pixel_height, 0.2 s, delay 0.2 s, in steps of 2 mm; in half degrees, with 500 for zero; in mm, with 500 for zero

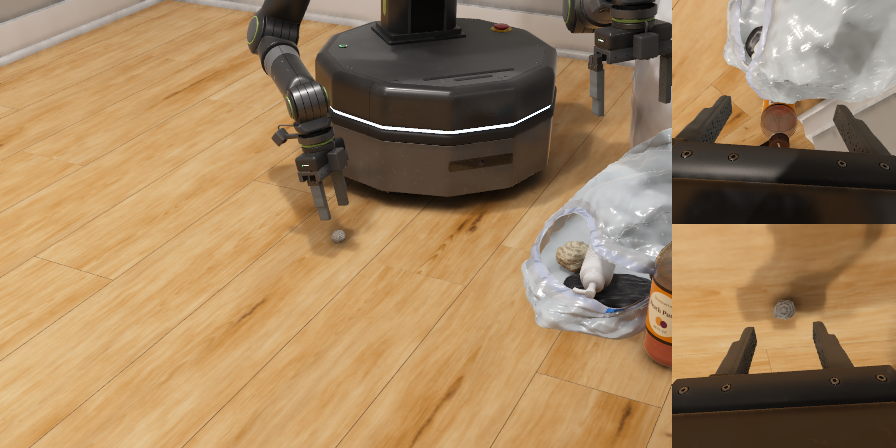R -18 869 1707, 21 97 -12, 48 0 88, 60. L 460 582 1496, 8 99 -9, 95 -4 32, 110. Camera 943, -1 47 88, 100 2 0

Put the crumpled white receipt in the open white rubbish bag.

R337225016 L631101181
